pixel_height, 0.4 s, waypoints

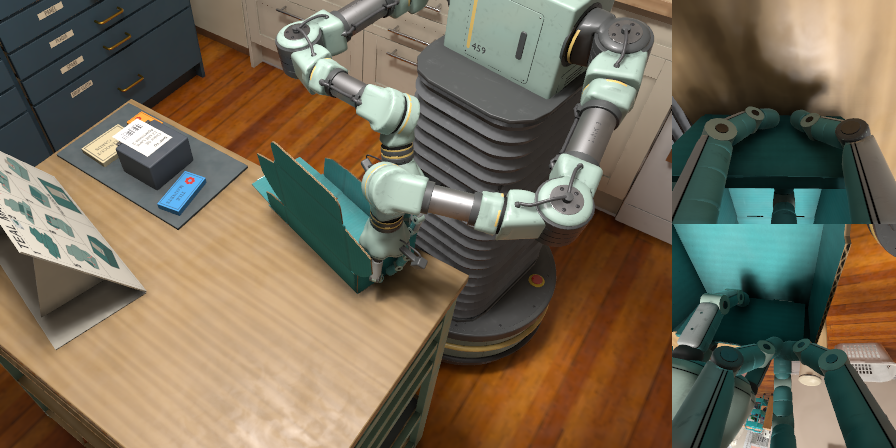R 122 944 769, 11 92 -38, 98 -3 21, 0, tips 0 -9 147, 2 2 144, -9 3 145. L 80 1005 717, 0 100 0, -34 0 -94, 16, tips 0 16 146, 14 -6 146, -15 -9 147. Base. Camera 1031, -1 77 64, 100 1 0

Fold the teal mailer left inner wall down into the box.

R402231082502501501501t500507497i500499498m515498493 L381270024500500500485t500499500i498498500m511507494 B500500500
